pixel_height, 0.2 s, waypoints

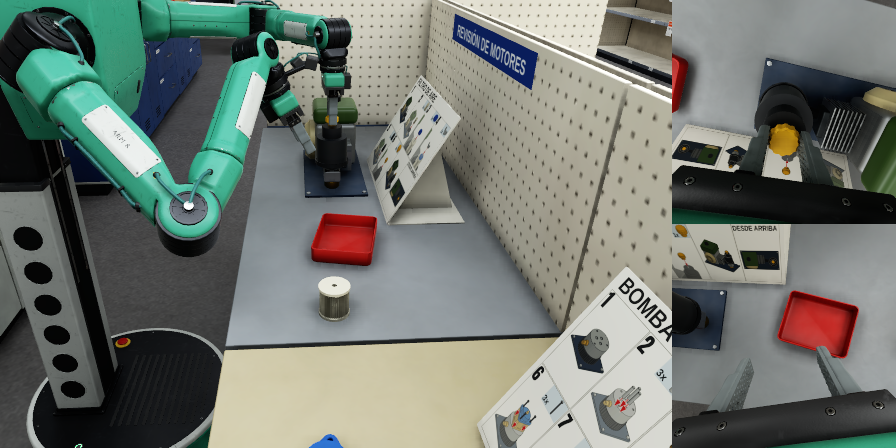R -66 385 1101, 43 89 15, 31 1 -95, 72. L -7 412 1358, -1 100 0, -11 0 99, 32. Base. Camera 614, 0 47 88, 100 -1 0

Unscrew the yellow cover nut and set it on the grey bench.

R303140229 L331117202501444500490 B500500500
